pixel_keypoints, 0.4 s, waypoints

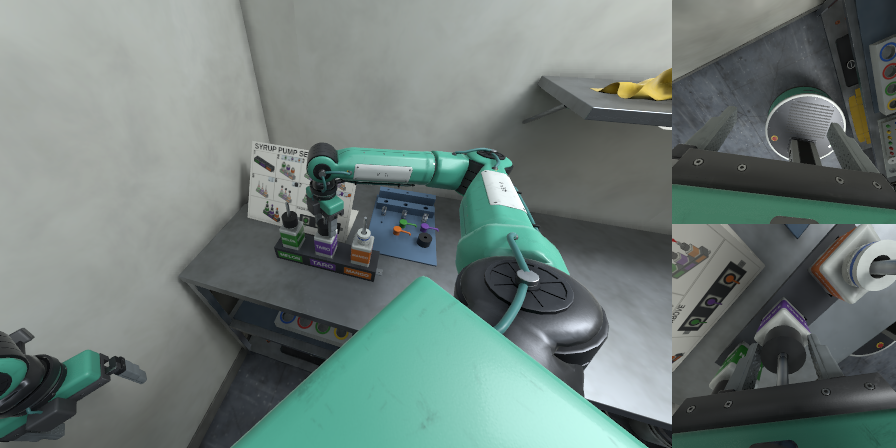R -31 8 661, 0 71 70, 61 56 -57, 56. L -423 320 403, 0 72 70, 77 -44 46, 110. Base. Head -40 44. Camera 630, 0 -72 -70

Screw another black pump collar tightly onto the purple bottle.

R487453500476502470501504531 L204743501 B500500500
